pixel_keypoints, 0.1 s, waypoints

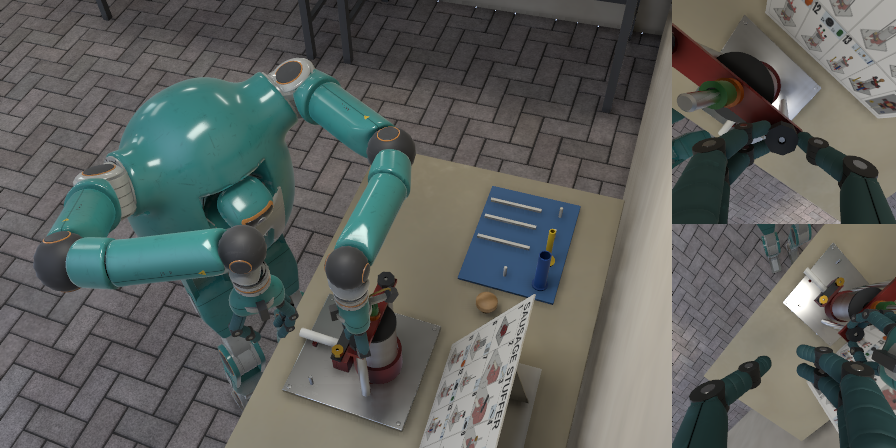R -118 183 1310, 9 62 78, 92 -34 17, 27, tips 0 -22 145, 12 22 147, -12 21 147. L 42 220 1429, 10 63 77, 26 73 -63, 26, tips 0 21 145, 12 -22 146, -12 -21 146. Base. Camera 1463, -10 -63 -77

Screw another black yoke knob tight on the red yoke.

R419600500417666499446650500t500500500i500500500m500501500 L515621500517683504524663496t500481492i500517494m500513495 B500500500
